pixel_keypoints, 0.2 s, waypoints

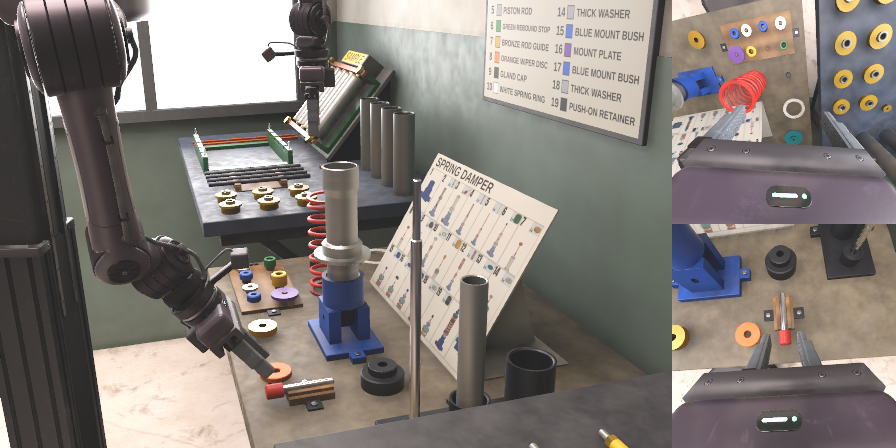R -108 200 1015, 62 68 40, 26 30 -92, 37. L -45 -204 1434, 2 95 31, -1 -31 95, 110. Base. Camera 575, -3 -95 -31

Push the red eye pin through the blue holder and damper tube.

R373643506 L475262500478343500476360500 B500500500
